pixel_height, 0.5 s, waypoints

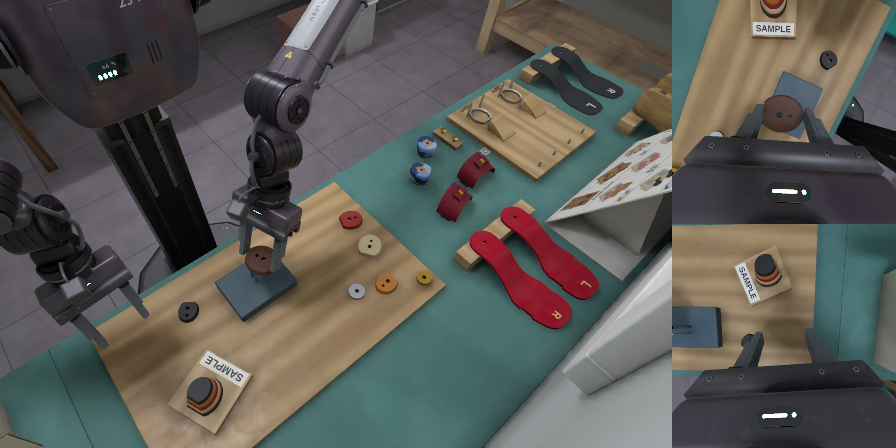R -325 652 272, 25 93 -25, -71 0 -71, 60. L -122 660 407, -19 93 -31, -85 0 52, 57. Base. Camera 796, 2 81 59, 100 -2 0

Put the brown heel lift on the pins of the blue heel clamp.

R120324144 L248253127500537500490 B500500500
